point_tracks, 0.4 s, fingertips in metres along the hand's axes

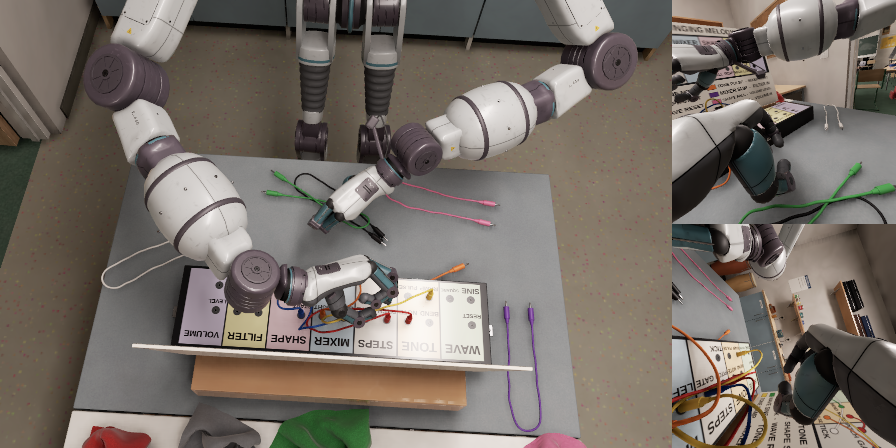R 84 156 1047, 63 66 42, 75 -65 -10, 7, tips 24 39 134, 26 78 136, 8 54 93. L -34 -18 1251, -56 36 75, 48 -59 65, 12, tips 24 -36 134, 26 -82 136, 9 -54 93. Base. Camera 1194, 3 -43 -90
0: (340.1, 268.0, 0.996)
1: (375.9, 314.1, 1.048)
2: (387.1, 304.7, 1.046)
3 thumb: (0.024, 0.039, 0.134)
4 index: (0.026, 0.078, 0.136)
5 middle: (0.008, 0.054, 0.093)
10: (351.9, 192.7, 1.161)
11: (323.0, 210.5, 1.261)
12: (315.6, 219.1, 1.240)
13 thumb: (0.024, -0.036, 0.134)
14 index: (0.026, -0.082, 0.136)
15 middle: (0.009, -0.054, 0.093)
base: (0.000, 0.000, 0.000)

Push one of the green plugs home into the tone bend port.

0: (383.1, 279.1, 0.983)
1: (415.9, 324.0, 1.040)
2: (428.2, 316.8, 1.032)
3 thumb: (0.024, 0.038, 0.134)
10: (333.2, 181.8, 1.203)
11: (307.3, 185.4, 1.309)
12: (298.7, 194.7, 1.293)
15 middle: (0.009, -0.054, 0.092)
